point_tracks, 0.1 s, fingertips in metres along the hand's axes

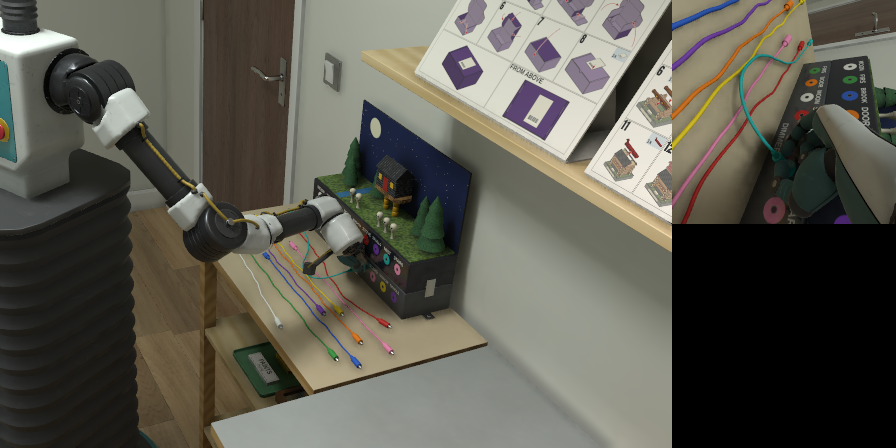R 49 105 2000, 47 61 64, -45 -46 77, 0, tips 18 35 107, 19 56 108, 6 45 63, -10 43 56, -22 41 51. Base. Camera 1067, 8 -88 -47
0: (331.5, 237.0, 1.924)
1: (357.5, 269.3, 1.993)
2: (353.6, 265.0, 2.008)
3 thumb: (0.018, 0.035, 0.107)
4 index: (0.019, 0.056, 0.108)
5 middle: (0.006, 0.045, 0.063)
6 ring: (-0.010, 0.043, 0.056)
7 little: (-0.022, 0.041, 0.051)
base: (0.000, 0.000, 0.000)

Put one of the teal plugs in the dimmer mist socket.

0: (333.3, 235.8, 1.927)
1: (359.5, 267.9, 1.995)
2: (355.5, 263.7, 2.011)
3 thumb: (0.022, 0.065, 0.083)
4 index: (0.025, 0.030, 0.086)
